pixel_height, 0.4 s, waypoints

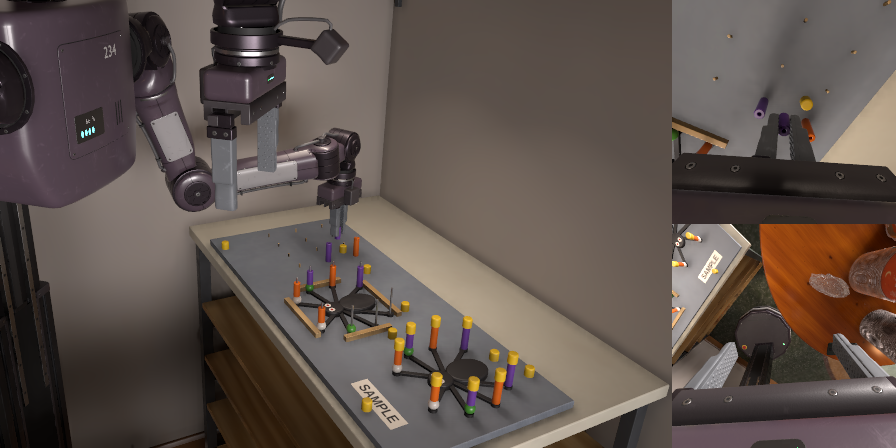R -82 247 671, 0 100 0, -24 0 -97, 110. L 32 657 1452, 0 100 1, 62 0 78, 12. Base. Camera 745, 2 40 91, 100 -4 0

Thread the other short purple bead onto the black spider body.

R247176497 L341243098499500500488 B500500500
